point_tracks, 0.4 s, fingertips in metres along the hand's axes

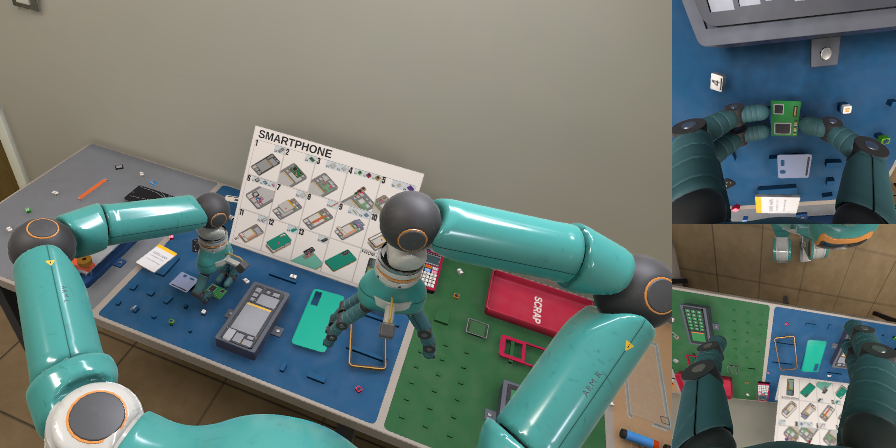R 64 173 735, -10 75 65, -99 -16 5, 126, tips 0 -75 146, 12 74 147, -12 74 147. L -271 152 1131, -11 76 64, -48 52 -71, 30, tips 0 24 130, 12 -23 131, -12 -23 131. Base. Camera 881, 9 -76 -65
0: (392.4, 285.9, 0.657)
1: (427.8, 349.2, 0.732)
2: (329.8, 331.9, 0.739)
3 thumb: (0.000, -0.075, 0.146)
4 index: (0.012, 0.074, 0.147)
5 middle: (-0.012, 0.074, 0.147)
10: (213.3, 251.7, 1.054)
11: (208.6, 296.9, 1.113)
12: (222.7, 283.3, 1.148)
13 thumb: (0.000, 0.024, 0.130)
14 index: (0.012, -0.023, 0.131)
15 middle: (-0.012, -0.023, 0.131)
base: (0.000, 0.000, 0.000)

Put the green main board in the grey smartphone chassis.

0: (392.4, 286.1, 0.658)
1: (427.8, 349.4, 0.732)
2: (329.9, 332.1, 0.739)
10: (213.2, 252.3, 1.055)
11: (209.9, 296.1, 1.117)
12: (221.4, 285.0, 1.146)
13 thumb: (0.000, 0.020, 0.130)
14 index: (0.012, -0.018, 0.131)
15 middle: (-0.012, -0.018, 0.131)
